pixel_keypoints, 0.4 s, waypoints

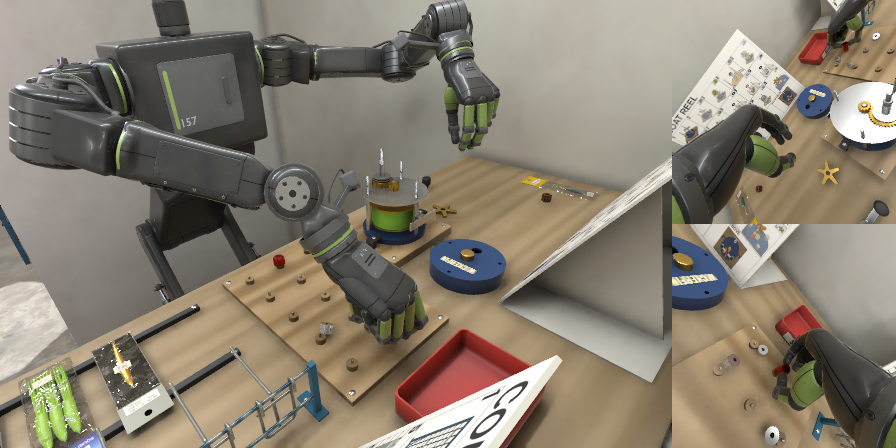R 66 143 514, 7 87 49, 87 18 -45, 7, tips 17 31 107, 18 61 108, 6 44 74, -10 40 66, -21 39 60. L 234 -157 725, 7 86 50, -29 -46 84, 20, tips 15 -29 124, 24 -64 125, 6 -64 125, -10 -40 66, -21 -39 60. Base. Camera 408, -7 -87 -49

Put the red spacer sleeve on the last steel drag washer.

R547548500540656498555663502t500502499i500496499m500500499r500500499l500500500 L629272500616369503630379497t499500500i500500500m500500500r500500499l500500500 B500500500
